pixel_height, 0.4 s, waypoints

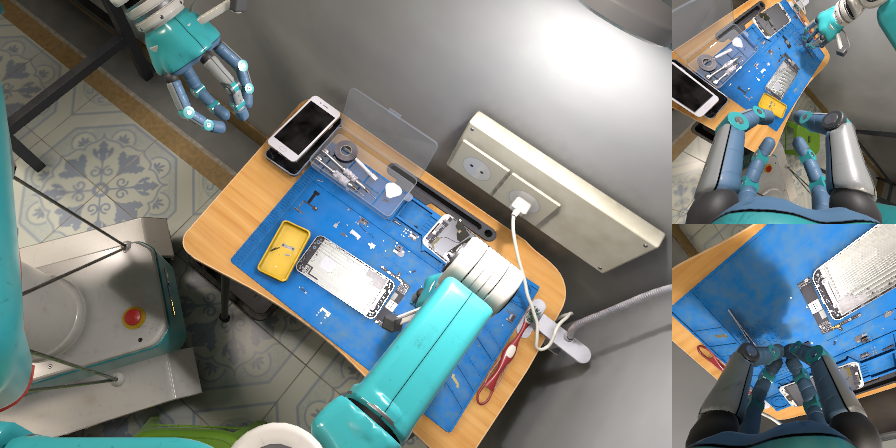R 181 716 134, 0 100 0, 40 0 92, 7, tips 0 -8 122, 7 0 122, 0 12 123, -11 0 122. L -109 521 353, 50 75 -44, 60 -67 -44, 34, tips 0 23 123, 23 0 123, 0 -24 123, -24 0 124. Base. Camera 785, 4 93 36, 100 -5 0

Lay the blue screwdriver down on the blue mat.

R429315047500500500493t500506497i488500492m500485492r512500493 L230111263500499500499t500500500i500500500m500500500r500500500 B500500500
